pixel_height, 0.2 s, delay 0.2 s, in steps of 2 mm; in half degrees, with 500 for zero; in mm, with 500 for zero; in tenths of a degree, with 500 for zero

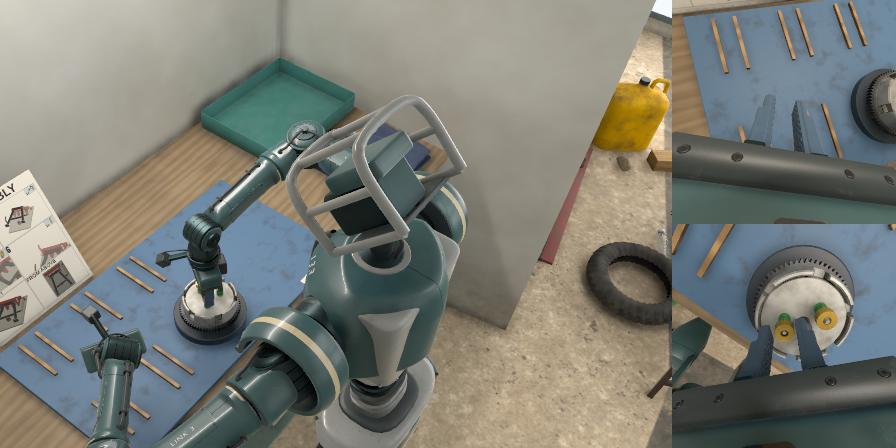R -170 1266 978, 1 100 1, -39 0 92, 27. L -344 1236 811, -32 75 58, 87 -1 49, 21. Base. Camera 2233, 7 72 69, 100 -9 0

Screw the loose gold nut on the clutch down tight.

R206294483500577501483 L108346499
